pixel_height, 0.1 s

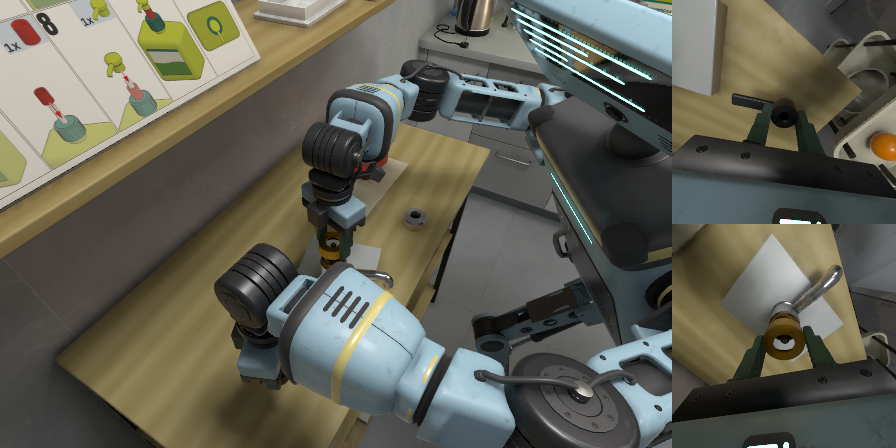R -4 551 494, 0 100 0, 68 0 -73, 52. L -87 568 260, 0 100 0, -14 0 -99, 33. Base. Camera 698, 0 71 70, 100 0 0

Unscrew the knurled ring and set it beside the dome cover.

R334232170500512500490 L276367130500500500467 B500500500
